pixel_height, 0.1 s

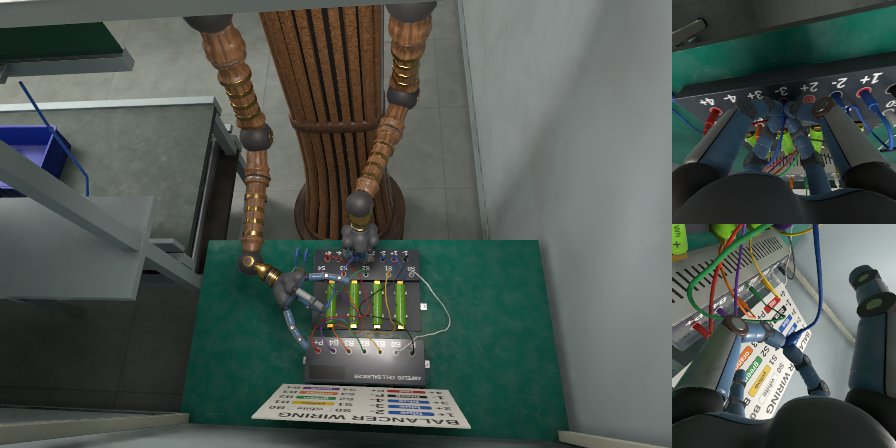R -160 1264 250, 83 17 -53, 15 -99 -9, 4, tips 0 -11 162, 115 0 177, 0 12 161, -116 0 177. L -57 1402 470, -5 96 -27, 83 19 52, 6, tips 0 13 178, 14 0 178, 1 -12 178, -12 0 178. Base. Camera 1466, -9 92 39, 99 10 0

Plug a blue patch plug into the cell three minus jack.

R325311202500500500496t500512490i500500500m501484488r500500500 L359257059500500500501t500501500i501500500m500499500r499500500 B500500500
